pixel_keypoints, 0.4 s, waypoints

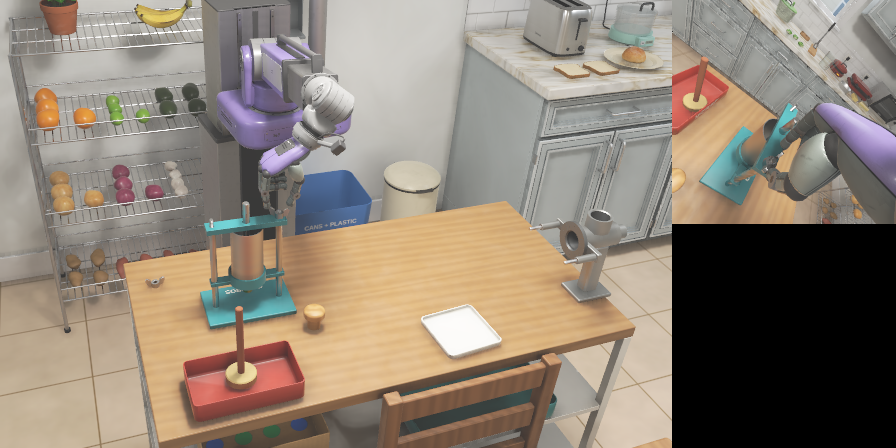R -116 -45 1474, -5 83 55, -95 14 -29, 14, tips 15 25 122, 15 73 123, 7 36 86, -9 32 78, -18 32 70. Base. Camera 1039, 5 -83 -55

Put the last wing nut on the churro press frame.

R410360492418439493404442492t500502499i500499500m500500501r500500500l500500501 B500500500
